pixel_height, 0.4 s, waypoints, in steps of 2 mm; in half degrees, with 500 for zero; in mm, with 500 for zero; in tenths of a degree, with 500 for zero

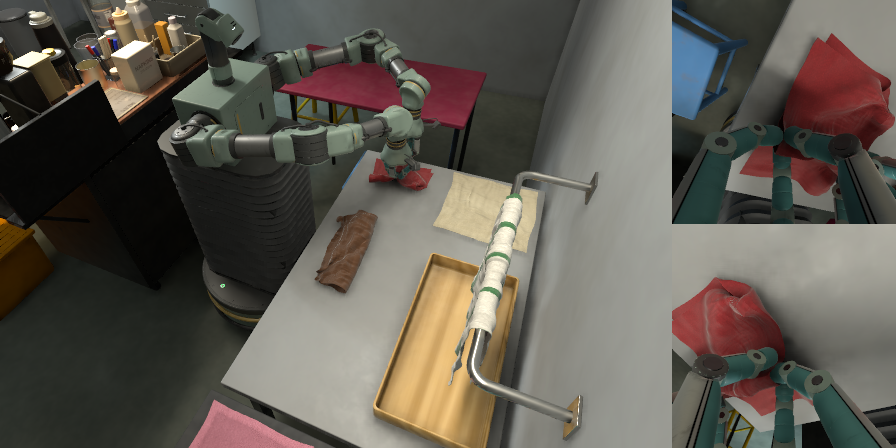R 155 944 1085, 6 99 13, -99 7 -10, 15, tips 0 -16 144, -10 -4 140, -16 10 143. L 198 943 1186, -6 99 -13, 59 -7 -80, 3, tips 0 9 145, 10 -5 143, -7 -6 145. Base. Camera 1769, -3 73 68, 100 4 0

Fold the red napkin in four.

R394171421500500500497t500504499i499498499m503498499 L405151422500500500497t500493497i494503497m508507495 B500500500
